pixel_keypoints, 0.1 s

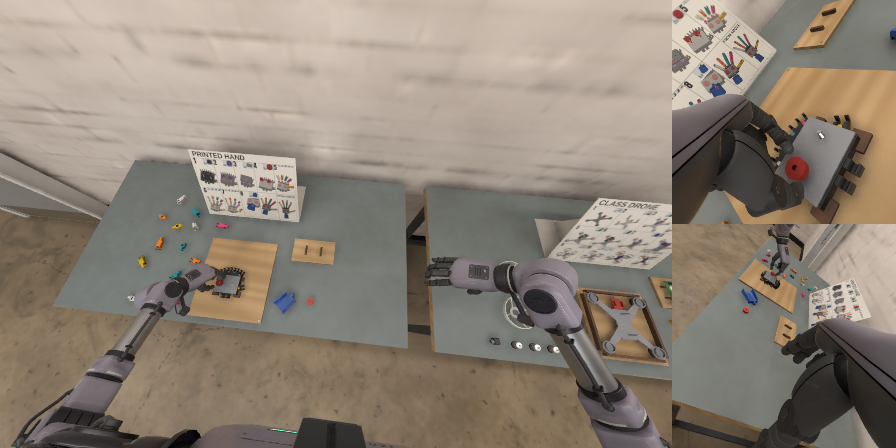R 318 172 628, -1 39 92, -96 -26 11, 96, tips 15 -12 123, 26 105 124, 5 106 125, -16 106 122, -40 102 103. L -461 222 866, 0 40 91, -58 74 -33, 20, tips 15 -22 124, 23 -70 126, 5 -44 74, -11 -40 66, -27 -38 59. Base. Camera 944, 0 -39 -92

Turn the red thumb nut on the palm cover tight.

R636579500632599500591581500t500500500i500500500m500500500r500500500l500500500 L364575500379589501383579499t500501500i500500500m500500500r500500500l500500500 B500500500
